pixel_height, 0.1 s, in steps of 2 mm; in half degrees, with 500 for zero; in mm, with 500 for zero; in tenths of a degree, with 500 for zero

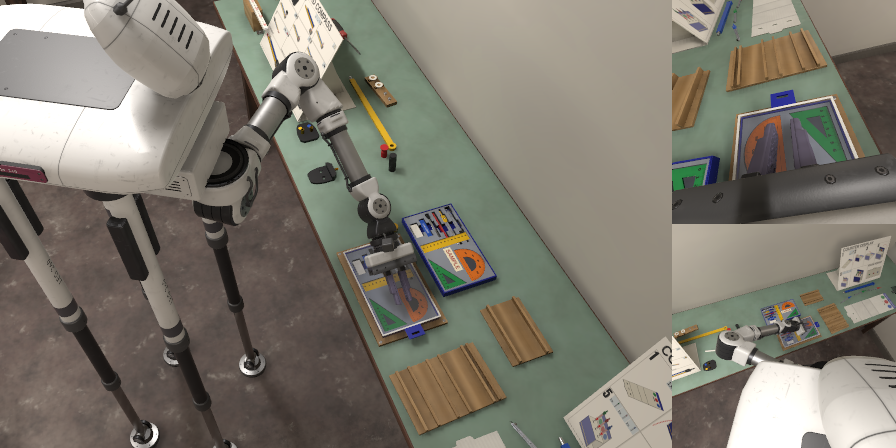R 139 1350 860, 29 58 -76, -93 0 -36, 17. Base. Camera 2186, -1 78 63, 100 1 0

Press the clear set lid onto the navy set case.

R394281418500500500494 B500500500
